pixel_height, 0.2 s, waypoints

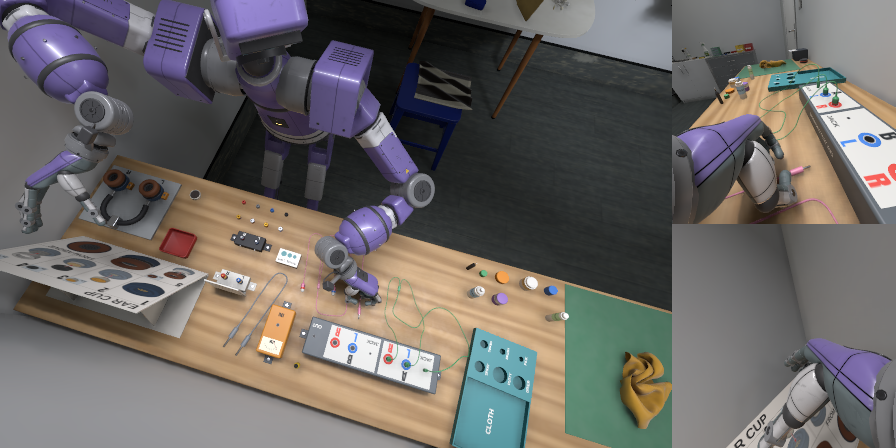R -489 574 228, 7 63 -78, -98 -12 -18, 96, tips 15 -12 123, 21 106 124, 4 106 125, -13 107 122. L 118 938 133, -5 91 -42, -99 0 10, 10, tips 17 -29 106, 18 -65 108, 6 -43 74, -10 -41 66. Base. Camera 961, 4 92 38, 100 -5 0

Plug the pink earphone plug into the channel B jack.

R064222387 L359308006500500500501t500500500i500500500m500500500r500500500
